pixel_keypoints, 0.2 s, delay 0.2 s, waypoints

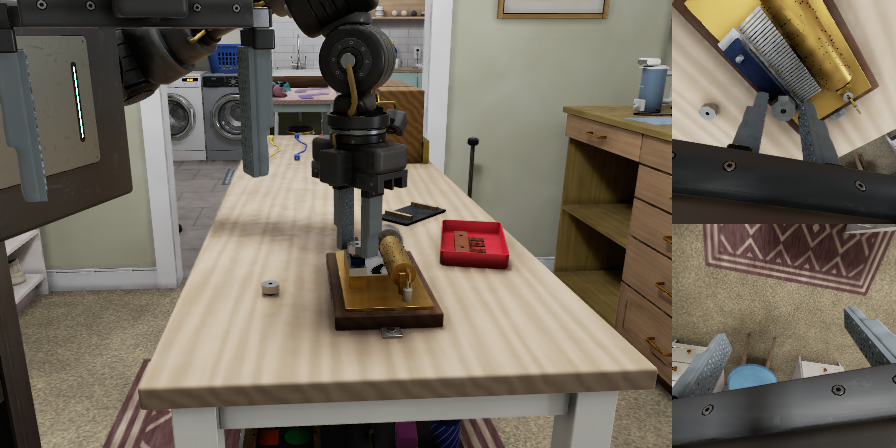R -103 -33 334, 0 95 30, 89 -14 43, 110. L 25 22 700, 0 96 29, 66 22 -72, 31. Camera 307, 0 -95 -30

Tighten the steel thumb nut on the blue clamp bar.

R294102500 L520375499541526527499526473
